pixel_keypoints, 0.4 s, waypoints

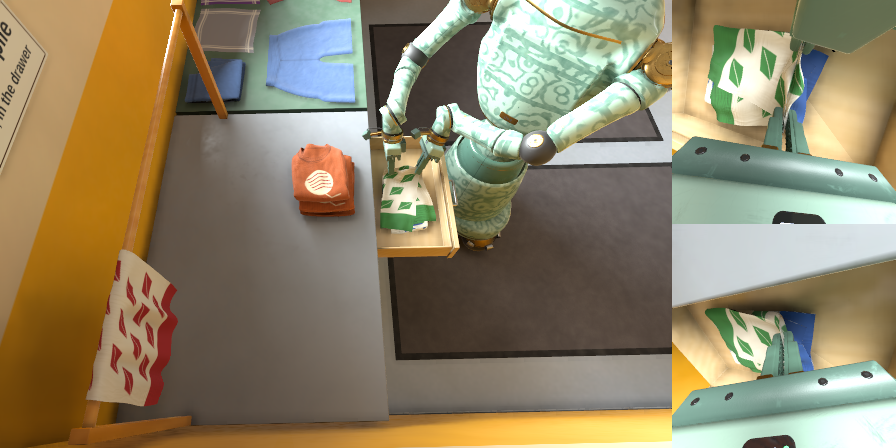R 192 -190 1342, 6 73 68, -1 -68 74, 3. L 288 -190 1342, -33 70 63, -2 -67 74, 7. Base. Camera 1896, -1 -41 -91

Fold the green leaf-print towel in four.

R555373504554419508553415502 L597375503579412507581421502 B500500500
